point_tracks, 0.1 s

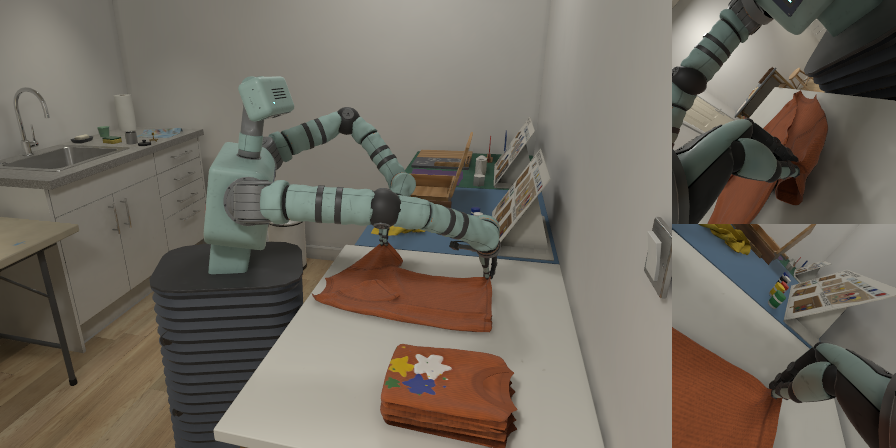R 426 144 1429, 7 91 41, 54 -38 75, 0, tips 12 38 105, 19 41 105, 3 43 106. L 151 56 1583, -6 98 17, 41 -14 90, 0, tips 13 -34 106, 19 -44 106, 5 -40 105. Base. Camera 690, -3 -94 -35
0: (488.4, 235.6, 1.380)
1: (485.1, 275.5, 1.422)
2: (487.4, 272.3, 1.437)
3: (0.012, 0.038, 0.105)
4: (0.019, 0.041, 0.105)
5: (0.003, 0.043, 0.106)
10: (386.3, 203.0, 1.563)
11: (384.5, 240.5, 1.592)
12: (382.4, 241.6, 1.574)
13: (0.013, -0.034, 0.106)
14: (0.019, -0.044, 0.106)
15: (0.005, -0.040, 0.105)
base: (0.000, 0.000, 0.000)

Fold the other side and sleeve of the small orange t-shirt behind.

0: (488.4, 233.9, 1.361)
1: (485.4, 273.6, 1.407)
2: (487.6, 270.1, 1.422)
3: (0.016, 0.068, 0.089)
4: (0.015, 0.021, 0.095)
5: (0.004, 0.031, 0.099)
10: (384.0, 197.3, 1.539)
11: (382.5, 235.2, 1.571)
12: (380.4, 236.4, 1.553)
13: (0.016, -0.067, 0.088)
14: (0.015, -0.021, 0.094)
15: (0.004, -0.030, 0.099)
